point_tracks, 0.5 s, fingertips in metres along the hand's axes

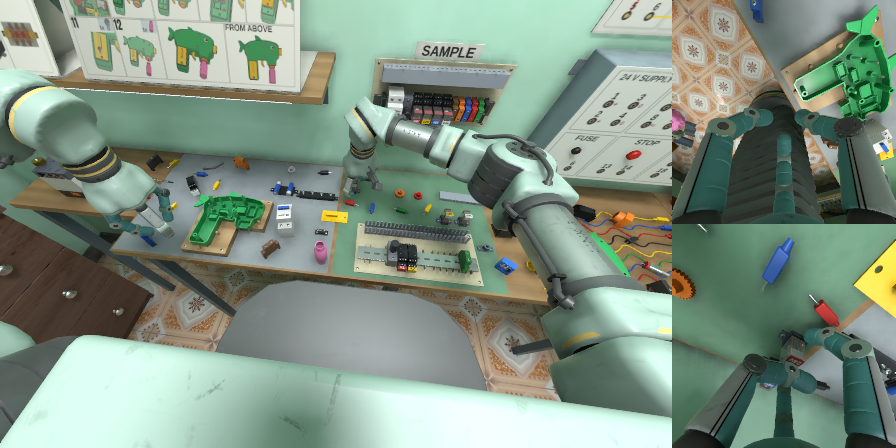R 66 -120 711, 2 40 92, -99 -9 6, 47, tips 0 26 109, 30 17 147, -30 17 147. L -358 4 481, 0 58 82, 12 -81 57, 30, tips 0 23 146, 20 -12 146, -19 -11 146. Base. Head 7 55. Camera 545, 0 -58 -82
0: (360.2, 157.3, 0.601)
1: (368.1, 184.2, 0.709)
2: (345.9, 182.3, 0.713)
3 thumb: (0.000, 0.026, 0.109)
4 index: (0.030, 0.017, 0.147)
5 middle: (-0.030, 0.017, 0.147)
10: (114.8, 182.8, 0.383)
11: (166.1, 215.4, 0.495)
12: (152.7, 235.1, 0.467)
13 thumb: (0.000, 0.023, 0.146)
14 index: (0.020, -0.012, 0.146)
15 middle: (-0.019, -0.011, 0.146)
base: (0.000, 0.000, 0.000)
head: (0.122, 0.953)

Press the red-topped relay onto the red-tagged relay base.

0: (360.2, 157.3, 0.601)
1: (362.9, 183.6, 0.710)
2: (351.2, 182.7, 0.713)
4 index: (0.010, 0.006, 0.147)
5 middle: (-0.010, 0.006, 0.147)
10: (114.9, 182.7, 0.383)
11: (166.1, 215.3, 0.495)
12: (152.8, 235.1, 0.467)
15 middle: (-0.020, -0.010, 0.146)
